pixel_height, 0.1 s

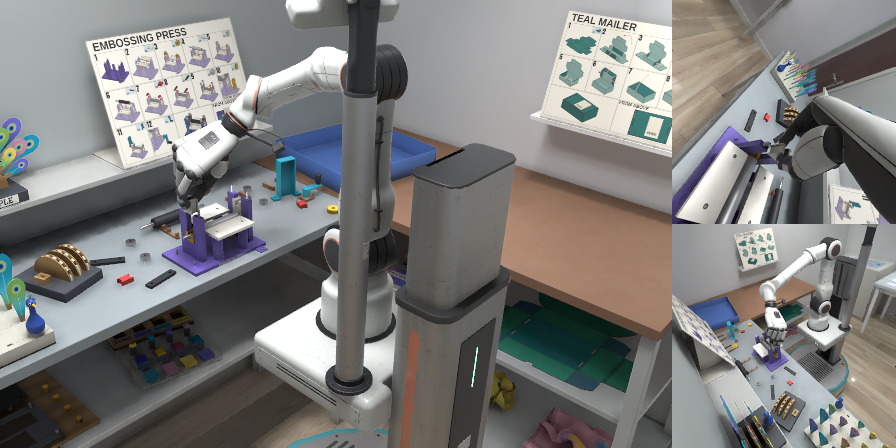R -316 727 1520, -30 92 27, -71 -3 -71, 1, tips 14 54 175, 23 89 176, 9 64 89, -14 61 80, -31 59 72. Base. Camera 889, 1 46 89, 100 -2 0

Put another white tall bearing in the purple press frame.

R193200158500500500499t503511497i502486496r500500500l501500501 B500500500
